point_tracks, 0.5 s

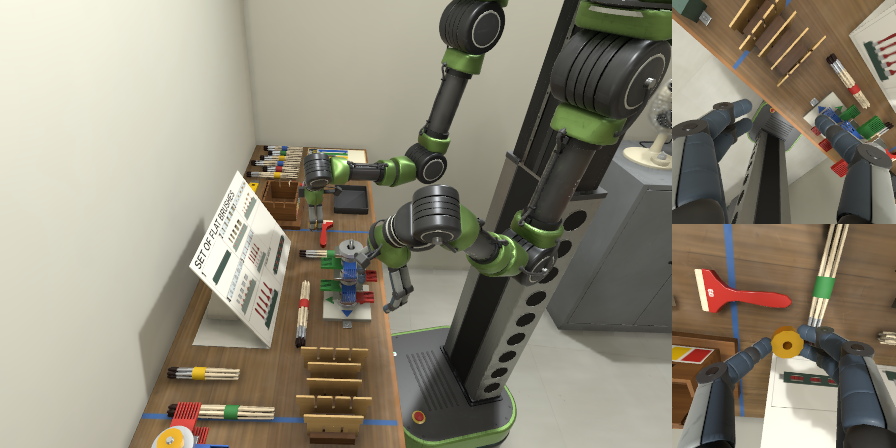R -71 -4 1215, -3 81 58, 20 57 -79, 26, tips 0 -20 144, 12 23 146, -12 24 145. L 81 132 762, -14 82 56, -63 -51 59, 69, tips 0 44 145, 12 -43 146, -12 -43 146. Base. Camera 808, 4 -81 -59
0: (312.7, 189.0, 1.145)
1: (311.6, 217.5, 1.234)
2: (313.9, 225.8, 1.197)
3: (0.000, -0.020, 0.144)
4: (0.012, 0.023, 0.146)
5: (-0.012, 0.024, 0.145)
10: (388.5, 241.8, 0.695)
11: (360.6, 276.1, 0.788)
12: (391.6, 303.4, 0.736)
13: (0.000, 0.044, 0.145)
14: (0.012, -0.043, 0.146)
15: (-0.012, -0.043, 0.146)
base: (0.000, 0.000, 0.000)

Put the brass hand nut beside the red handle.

0: (308.4, 200.3, 1.217)
1: (308.9, 227.5, 1.300)
2: (307.7, 233.1, 1.275)
3: (0.000, -0.006, 0.139)
4: (0.012, 0.005, 0.140)
5: (-0.012, 0.017, 0.143)
10: (388.4, 241.8, 0.695)
11: (360.5, 276.0, 0.788)
12: (391.6, 303.4, 0.736)
